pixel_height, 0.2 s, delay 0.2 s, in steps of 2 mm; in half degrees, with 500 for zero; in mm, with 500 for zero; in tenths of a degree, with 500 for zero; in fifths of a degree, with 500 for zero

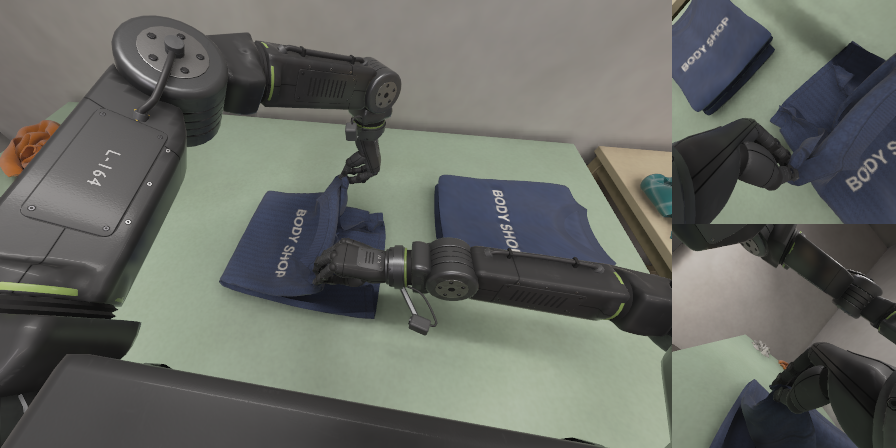R -24 422 186, -63 78 8, -76 -63 17, 0, tips 11 35 103, 19 45 106, 2 44 107, -11 38 102, -23 40 92. L 23 422 427, -62 78 9, -76 -63 18, 1, tips 14 -30 105, 18 -43 106, 7 -44 105, -11 -39 103, -23 -40 92. Base. Head 9 54. Camera 1350, 0 81 58, 100 0 0

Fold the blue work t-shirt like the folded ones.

R336288446502502512500t507534478i496474486m503484491r500501500l500501500 L355190446502501512499t505460475i497524487m497510495r500500500l500500500 B500500500
